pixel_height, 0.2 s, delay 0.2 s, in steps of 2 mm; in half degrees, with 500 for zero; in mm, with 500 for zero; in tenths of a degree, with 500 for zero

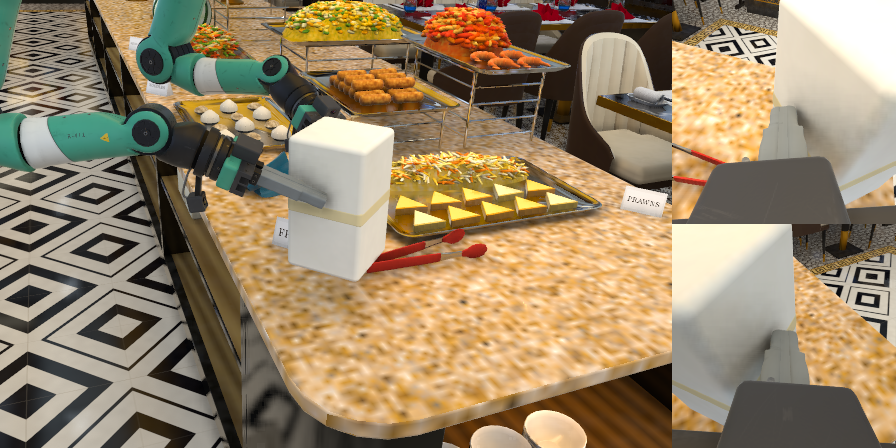R -7 372 819, 93 38 2, -5 17 -98, 0. L 57 371 949, 59 38 -72, -72 -16 -67, 0. Base. Camera 1359, 2 45 89, 100 -5 0

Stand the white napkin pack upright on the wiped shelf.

R306195495500498499501 L346165494499502501501 B500500500
